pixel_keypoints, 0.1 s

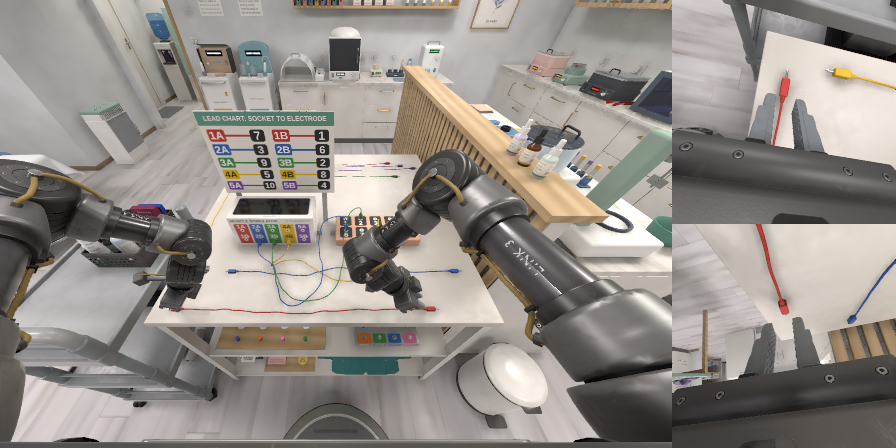R 246 227 663, 66 52 54, -1 -71 70, 21. L -468 225 658, -54 58 60, 2 -71 70, 21. Base. Head 0 45. Camera 694, 0 -71 -71

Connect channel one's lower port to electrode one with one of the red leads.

R561591503583621507581606497 L346587503344603502337623502 E501500
